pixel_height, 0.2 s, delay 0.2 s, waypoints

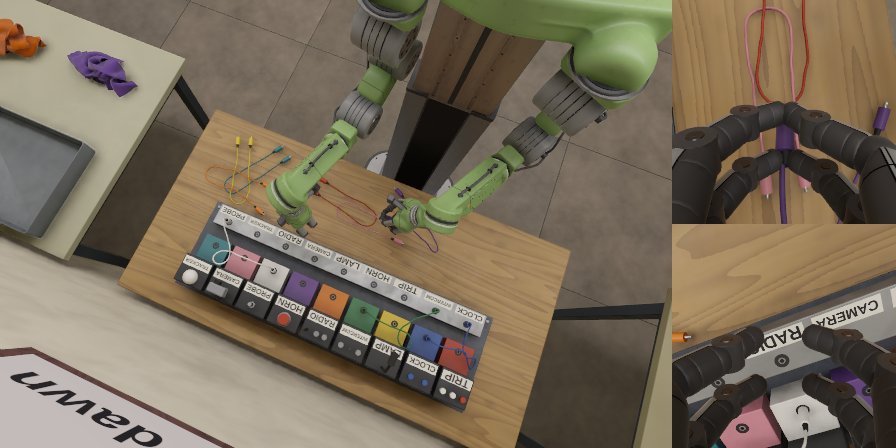R -110 1073 281, 0 100 0, 73 0 -68, 23, tips 18 -20 147, 18 20 147, -18 20 146, -18 -20 147. L 158 1105 305, -36 90 24, 54 0 84, 0, tips 18 4 146, 18 -5 146, -18 -8 147, -18 10 147. Base. Camera 1237, 0 97 25, 100 0 0

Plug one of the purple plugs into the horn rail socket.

R297220165t500500500i500500500m500500500r500500500 L381238165481494469500t500475484i500536473m500540472r500460473 B500500500
